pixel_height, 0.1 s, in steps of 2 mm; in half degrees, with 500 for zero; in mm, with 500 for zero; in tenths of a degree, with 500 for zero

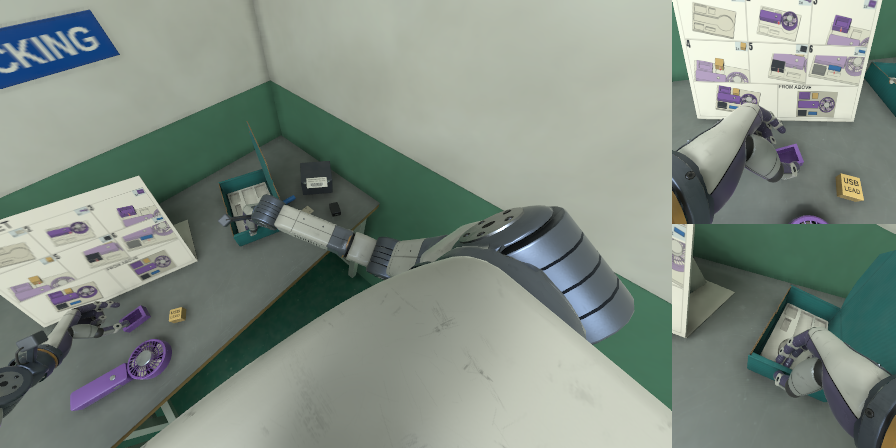R -280 653 412, -28 95 -14, -44 0 90, 11, tips 16 36 123, 23 62 124, 6 62 124, -10 40 65, -22 39 59. L -578 647 144, 43 79 45, 72 0 -69, 34, tips 15 -13 125, 15 -80 126, 6 -44 74, -10 -40 66, -21 -39 60. Base. Camera 1517, 0 83 56, 100 0 0

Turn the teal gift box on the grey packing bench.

R251230428500500500499t499498500i500500500m500500501r500500500l501501499 L117313435500500500499t500500500i500500500m500500500r500500500l500500500 B500500500
